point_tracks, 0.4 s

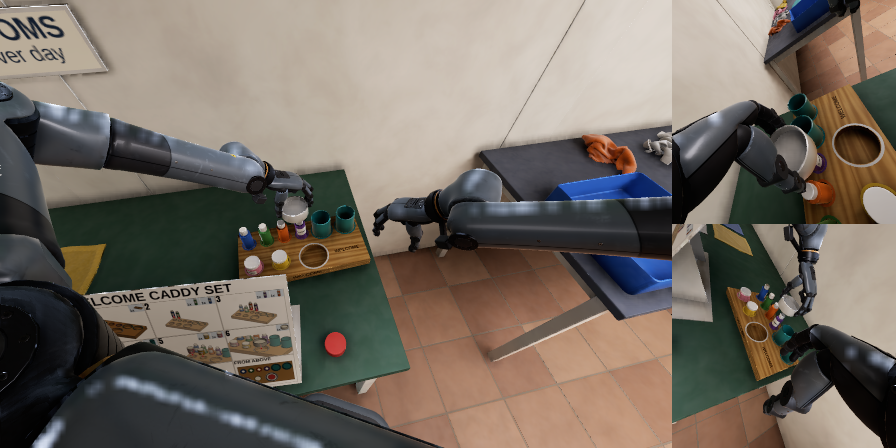R 142 32 633, 0 61 79, -80 -47 36, 73, tips 17 2 124, 28 91 125, 6 92 125, -13 40 66. L -120 -50 764, -1 62 79, -84 42 -34, 73, tips 17 1 125, 27 -90 125, 6 -89 125, -13 -42 57. Base. Head 16 52. Camera 735, 0 -62 -79
0: (405.2, 202.4, 0.538)
1: (412.2, 246.3, 0.616)
2: (377.8, 227.2, 0.650)
3: (0.017, 0.002, 0.124)
4: (0.028, 0.091, 0.125)
5: (0.006, 0.092, 0.125)
6: (-0.013, 0.040, 0.066)
10: (287.8, 173.8, 0.669)
11: (278.5, 212.2, 0.748)
12: (307.7, 199.2, 0.779)
13: (0.017, 0.001, 0.125)
14: (0.027, -0.090, 0.125)
15: (0.006, -0.089, 0.125)
16: (-0.013, -0.042, 0.057)
base: (0.000, 0.000, 0.000)
head: (0.282, 0.907)

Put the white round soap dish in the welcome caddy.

0: (405.2, 202.5, 0.538)
1: (412.2, 246.3, 0.616)
2: (377.7, 227.2, 0.649)
3: (0.017, 0.003, 0.124)
4: (0.027, 0.091, 0.125)
6: (-0.013, 0.040, 0.067)
10: (298.2, 186.6, 0.639)
11: (288.7, 221.9, 0.725)
12: (316.3, 214.7, 0.742)
13: (0.017, -0.010, 0.126)
14: (0.028, -0.083, 0.126)
15: (0.006, -0.083, 0.124)
16: (-0.013, -0.041, 0.058)
